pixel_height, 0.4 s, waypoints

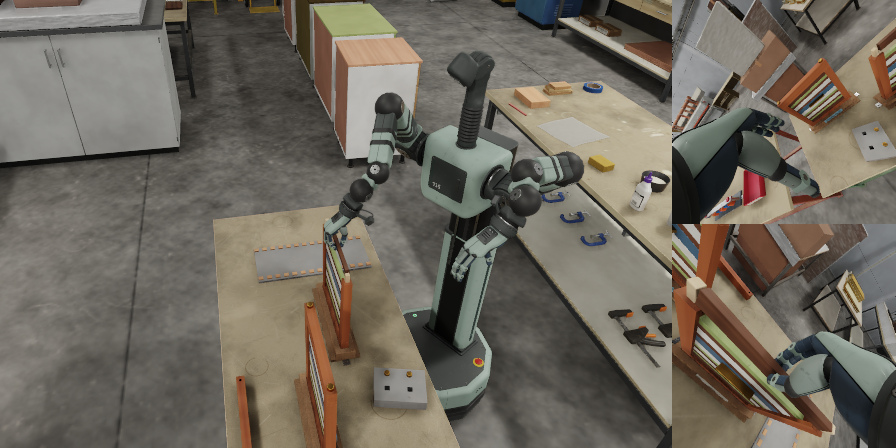R 22 1066 1288, 13 99 3, -96 14 -23, 7, tips 13 29 104, 19 49 105, 6 49 105, -9 36 47. L 339 846 945, 1 100 0, 92 -1 39, 81, tips 13 10 103, 18 -89 104, 3 -89 105, -11 -90 102. Base. Camera 1422, 1 61 79, 100 -2 0

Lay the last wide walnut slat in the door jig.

R337244356500500500493t501513496i499493498m499494497r500500500 L471266576 B500500500
